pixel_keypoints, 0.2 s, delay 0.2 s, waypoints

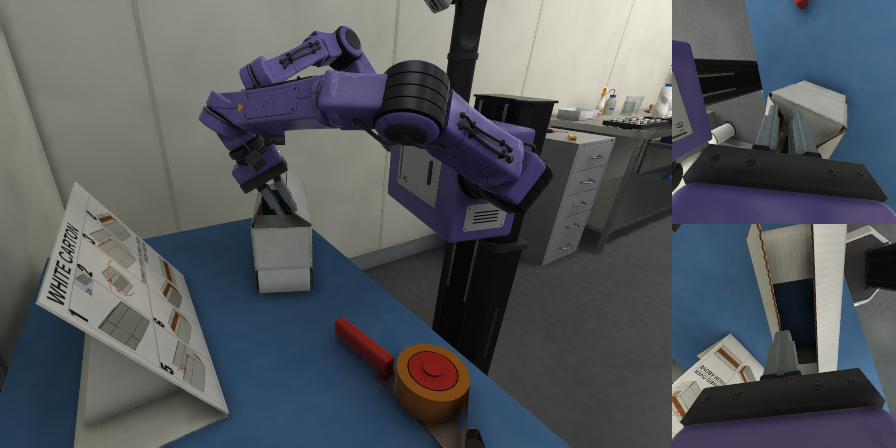R -169 -122 827, -3 91 41, 99 -3 15, 0. L -103 -33 708, 45 77 45, -88 48 6, 19. Base. Camera 473, 1 -91 -42

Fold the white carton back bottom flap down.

R432364517431438516440437517 L416401500441481500456470500 B500500500
